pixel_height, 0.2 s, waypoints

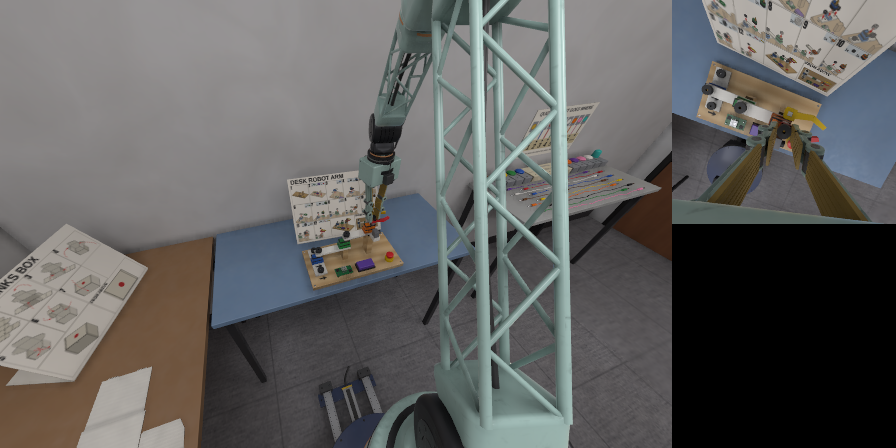R 148 603 742, 0 100 0, 85 0 53, 26. Base. Camera 826, 0 66 75, 100 0 0

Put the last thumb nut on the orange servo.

R372214220500533500510 B500500500
